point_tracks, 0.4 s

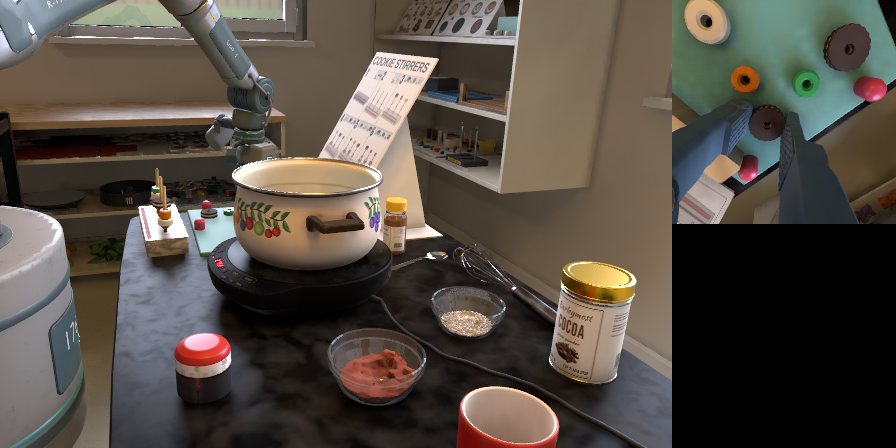R -199 -42 1282, -9 92 37, -80 -29 53, 34. Base. Camera 397, 2 -95 -32
0: (247.9, 152.0, 1.237)
1: (254.6, 207.4, 1.268)
2: (237.4, 200.8, 1.296)
base: (0.000, 0.000, 0.000)

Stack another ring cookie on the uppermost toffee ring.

0: (247.6, 146.7, 1.233)
1: (253.7, 202.2, 1.265)
2: (237.7, 196.1, 1.291)
base: (0.000, 0.000, 0.001)
